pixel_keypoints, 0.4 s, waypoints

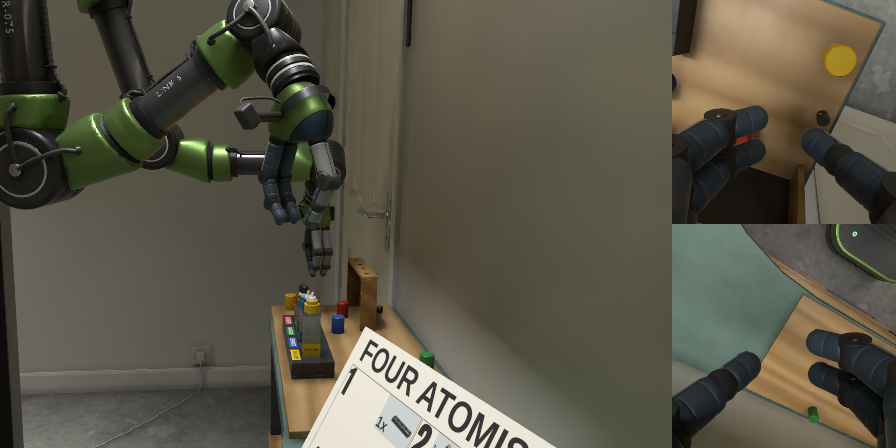R -44 -13 758, -3 99 16, -69 -14 71, 28, tips 0 -23 145, 12 22 146, -12 22 147. L -45 94 1358, -1 100 9, -37 -9 92, 20, tips 0 19 145, 12 -18 147, -12 -18 147. Base. Camera 1251, 3 -99 -16

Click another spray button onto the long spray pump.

R464332501475485503451478499t500500500i500500500m500500500 L479504537474580538485585538t500501501i500499500m500500500 B500500500
